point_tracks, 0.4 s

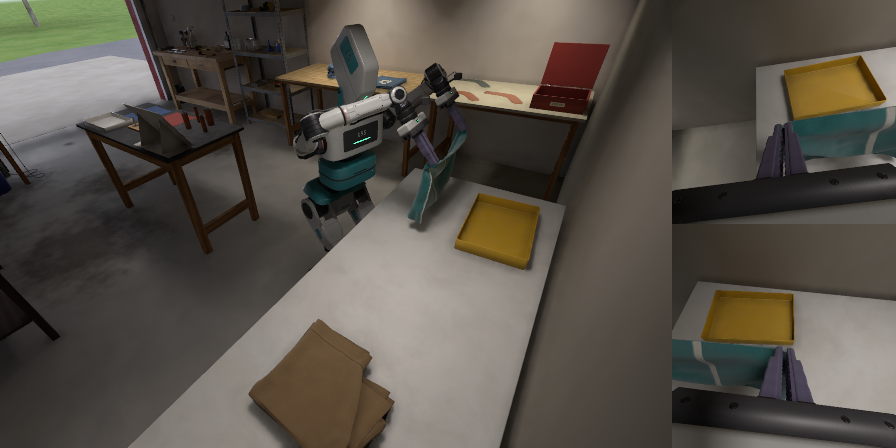R 349 -227 1171, 55 81 19, -60 54 -59, 7. L 544 -411 1395, 55 81 20, -56 53 -63, 4. Base. Camera 872, -5 -79 -61
0: (415.5, 130.7, 1.148)
1: (434.1, 158.1, 1.179)
2: (430.9, 161.3, 1.163)
10: (448.8, 101.8, 1.372)
11: (461.5, 127.6, 1.388)
12: (463.2, 125.7, 1.403)
base: (0.000, 0.000, 0.000)

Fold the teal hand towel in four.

0: (409.1, 132.5, 1.136)
1: (427.1, 161.2, 1.161)
2: (424.3, 163.6, 1.150)
10: (448.7, 104.2, 1.350)
11: (461.2, 130.6, 1.364)
12: (463.0, 129.0, 1.376)
base: (0.000, 0.000, 0.068)
